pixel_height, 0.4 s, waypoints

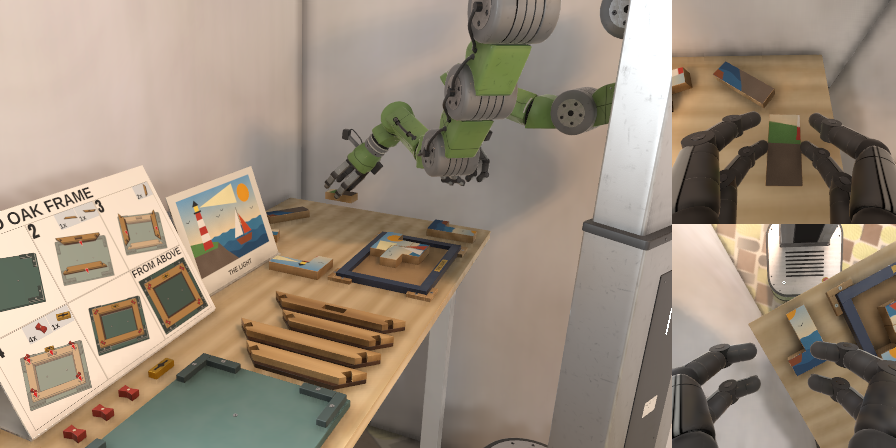R 337 442 1531, 13 98 -17, -79 0 -62, 48, tips 18 -32 131, 18 32 131, -18 31 131, -18 -32 130. L 20 481 1624, -57 77 30, 47 0 88, 49, tips 18 33 146, 18 -32 147, -18 -24 150, -18 26 151. Base. Camera 570, 1 34 94, 100 -2 0

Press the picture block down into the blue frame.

R465183129500500500500t500500500i500500500m500500500r500500500 L349196090499499500501t500500500i500500500m500513497r500488497 B500500500
